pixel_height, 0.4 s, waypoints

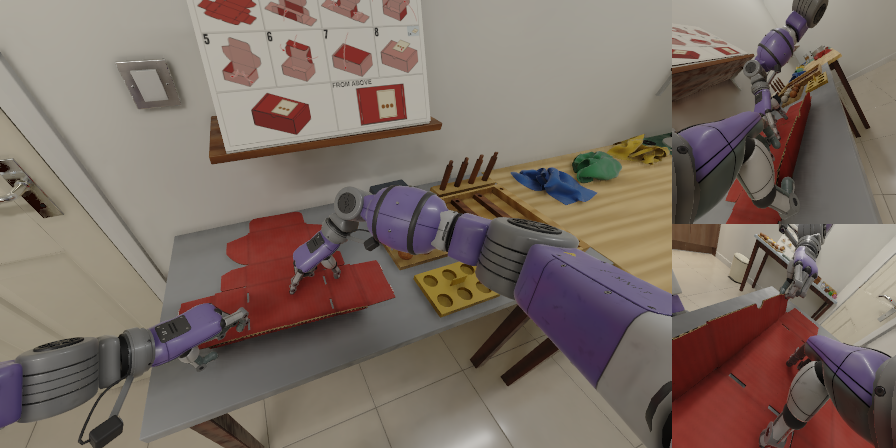R -52 516 366, -1 100 1, -92 -1 -38, 69, tips 15 -11 122, 15 102 125, 6 44 74, -10 40 66. L -196 482 209, 24 94 23, -67 33 -66, 30, tips 16 -16 107, 16 -78 107, 6 -44 74, -10 -40 66. Base. Head -15 42. Camera 530, 0 67 74, 100 0 0

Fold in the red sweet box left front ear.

R315287000500499496485t504504501i502490502m500500500r500500500 L235319048501507500499t499500500i500501500m500500500r500500499 B500500500
